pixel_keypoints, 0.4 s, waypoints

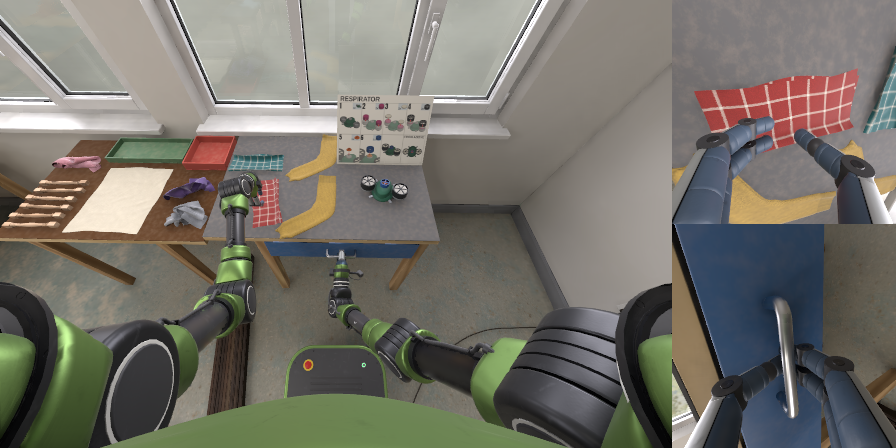R 23 130 1021, 2 -49 87, -1 87 49, 0, tips 0 -1 141, 12 3 144, -12 3 144. L -311 -109 973, 0 28 96, 1 -96 28, 22, tips 0 20 145, 12 -19 147, -12 -19 147. Base. Head 0 57. Camera 1599, 0 -54 -84

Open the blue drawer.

R504580487t500516490i500486493m500486493 L413439500424450502423468498t500501500i500500500m500500500 B500500500
